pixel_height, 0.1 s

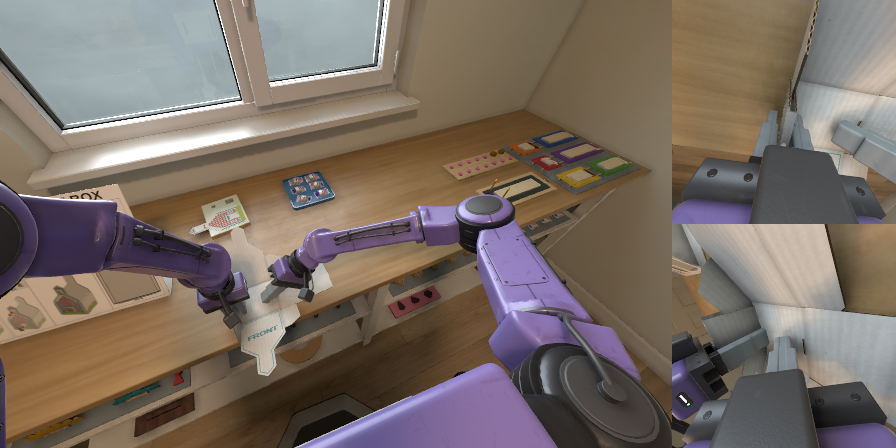R -180 606 282, -69 66 -30, 60 75 27, 0. L -249 609 248, -1 100 0, 92 0 40, 19. Base. Head -19 49. Camera 623, 0 75 66, 100 0 0

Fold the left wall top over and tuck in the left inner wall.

R266295014500500500500 L236309009499500501499 B500500500
